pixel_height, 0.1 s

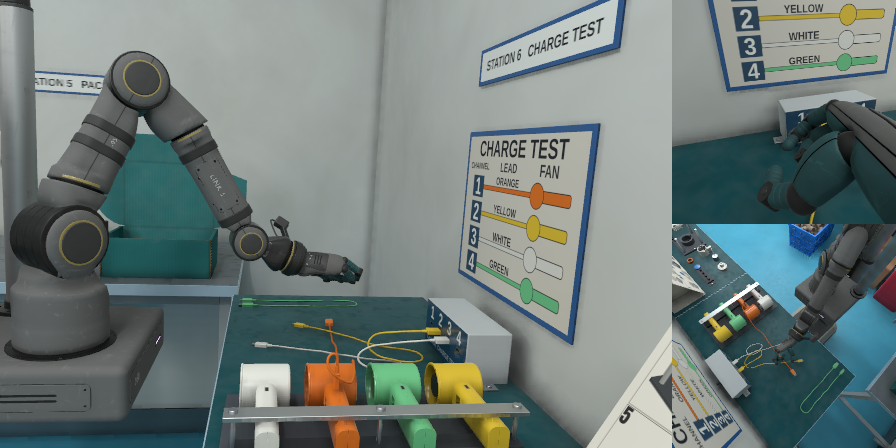R 33 250 992, 44 60 66, 89 -18 -43, 11, tips 15 22 90, 14 56 92, 5 37 62. Base. Camera 356, 1 14 99, 100 -5 0

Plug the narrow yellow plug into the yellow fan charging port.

R335282098493467497499t500500500i500500500m500500500 B500500500
